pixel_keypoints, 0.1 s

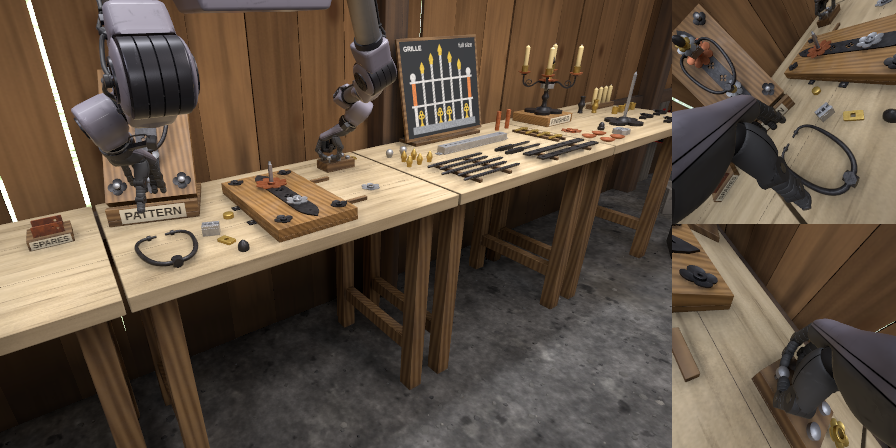R -26 -234 1567, -4 89 45, -88 -24 41, 5, tips 15 31 107, 22 58 109, 5 44 71, -11 40 63, -27 38 56. L -414 -59 961, 3 90 43, 6 43 -90, 96, tips 15 12 123, 26 -105 124, 5 -106 125, -16 -106 122, -40 -102 103. Base. Camera 1323, -3 -90 -43

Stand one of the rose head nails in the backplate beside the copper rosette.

R493346494494397496490395493t502515494i499486492m500500498r500500498l500500498 L303381500 B500500500
